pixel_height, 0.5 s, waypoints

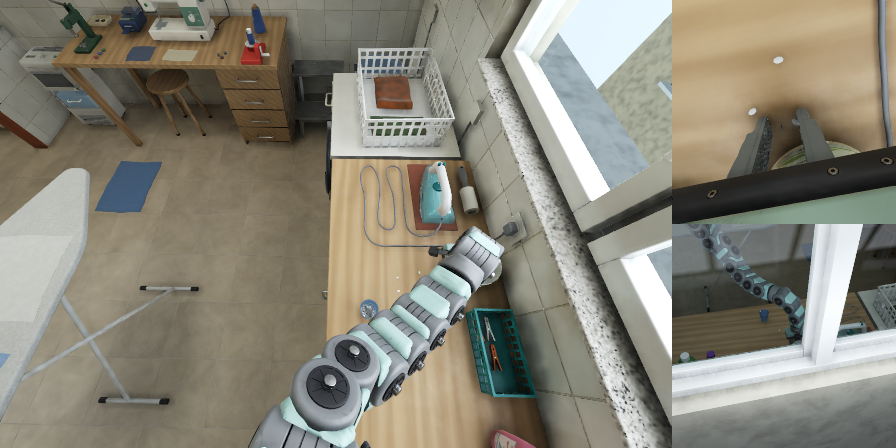R 360 877 256, 0 100 0, 1 0 100, 31. Base. Camera 889, 0 89 46, 100 0 0

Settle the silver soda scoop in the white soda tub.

R439274012500500500494 B500500500
